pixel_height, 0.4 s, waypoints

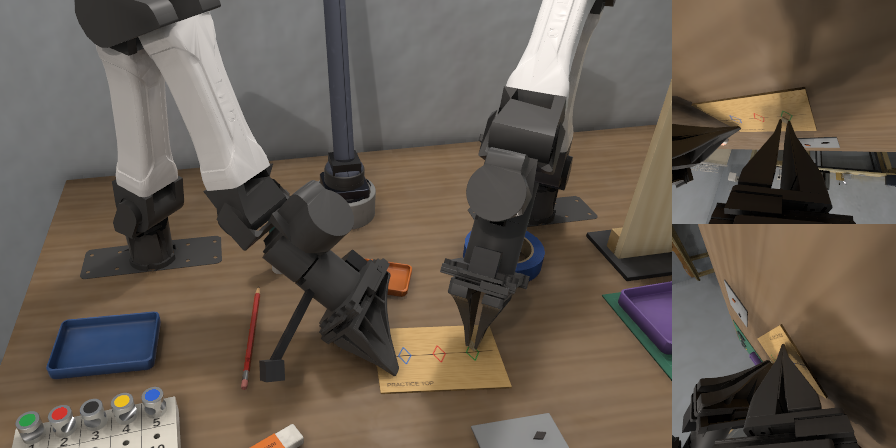R 60 535 477, 77 59 -26, -50 80 34, 0. L 163 523 510, -25 84 -49, 89 0 -45, 8. Camera 546, 0 57 82, 100 1 0

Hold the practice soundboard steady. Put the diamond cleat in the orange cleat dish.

R389365012500500501500 L476319054493500504492
